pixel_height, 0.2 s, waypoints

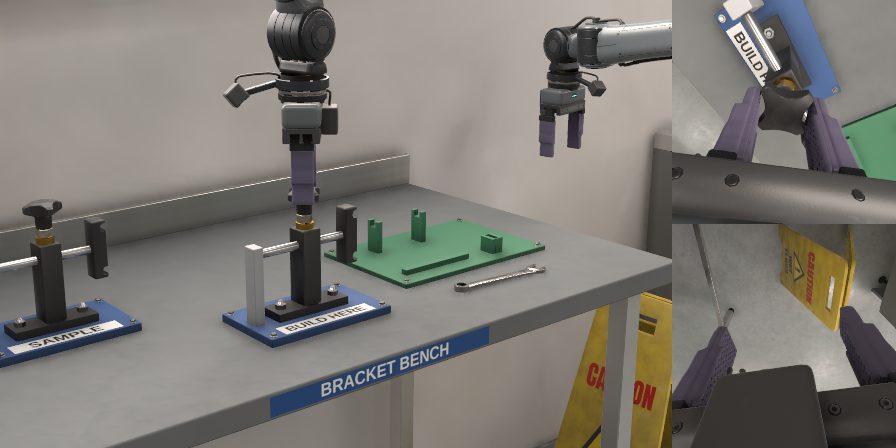R 456 500 2246, 0 100 0, 68 0 74, 94. L -46 377 1438, 0 100 0, 3 0 100, 41. Base. Camera 557, 0 28 96, 100 1 0

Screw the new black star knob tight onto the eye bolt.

R560145057 L303190180500545500497 B500500500
